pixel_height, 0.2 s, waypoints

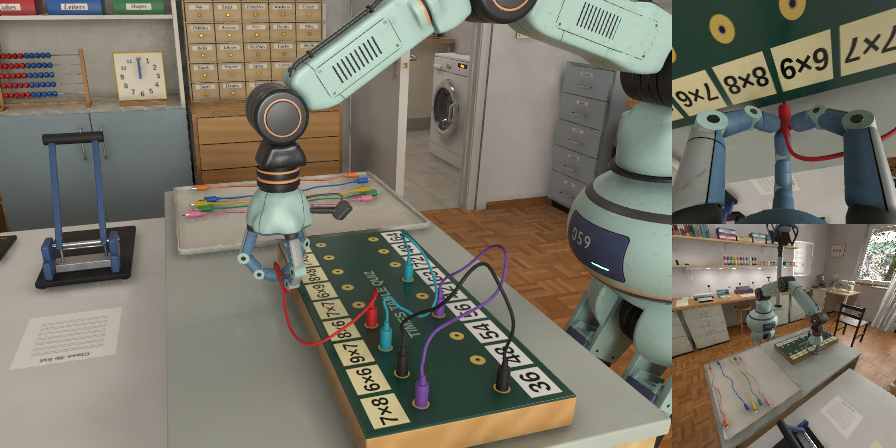R -81 390 753, -1 100 1, -50 0 -86, 10, tips 0 -13 130, 13 8 131, -10 4 130. Base. Camera 436, 0 37 93, 100 0 0

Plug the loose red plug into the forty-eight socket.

R283279049501500499490t500502499i494497496m504499498 B500500500
